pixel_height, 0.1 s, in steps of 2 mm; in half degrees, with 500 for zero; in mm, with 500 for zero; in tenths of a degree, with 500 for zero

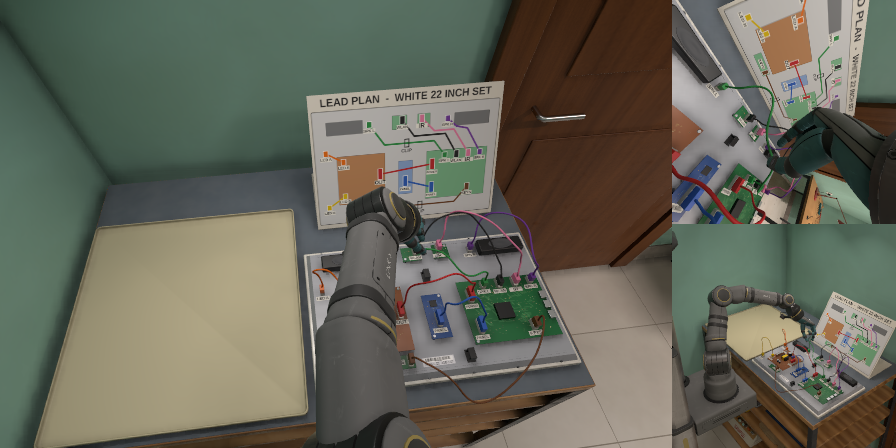R 152 588 386, 53 83 -16, 9 13 99, 9, tips 12 24 104, 13 55 105, 5 37 62. Base. Camera 1601, 0 81 59, 100 0 0

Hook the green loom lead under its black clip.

R423245501500500500500t500501500i500500500m500500500 B500500500
